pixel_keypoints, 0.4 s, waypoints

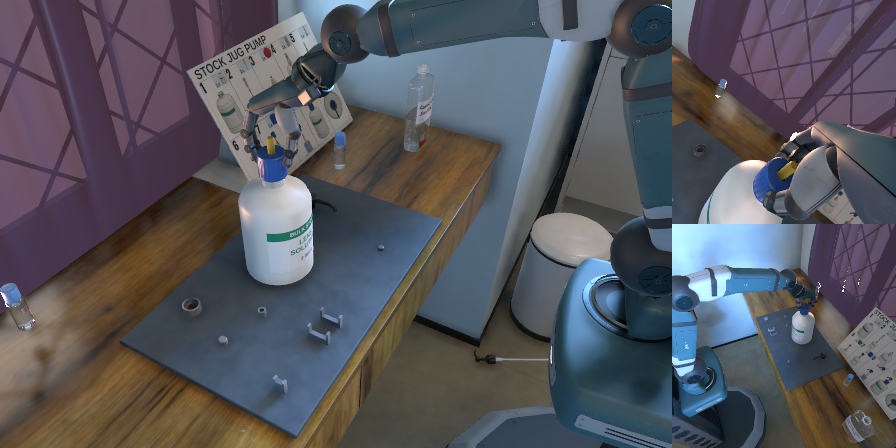R -103 -110 894, -7 84 54, -87 -31 37, 39, tips 13 20 124, 24 73 126, 6 74 125. Base. Camera 721, 0 -78 -63

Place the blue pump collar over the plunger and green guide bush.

R455288525444405499428389503t506526494i498487498m500489496 B499500500
